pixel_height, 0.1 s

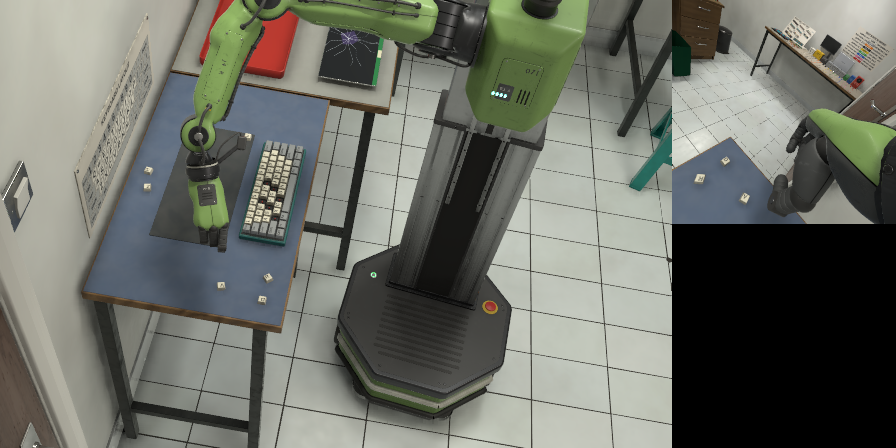R -96 1337 981, 7 100 -1, 19 -2 -98, 21, tips 17 22 106, 17 72 107, 7 43 74, -10 40 66. Base. Camera 1517, 8 79 61, 99 -10 0

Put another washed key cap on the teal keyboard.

R219246148500501501500t501501500i500500500m500501499r500500500 B500500500
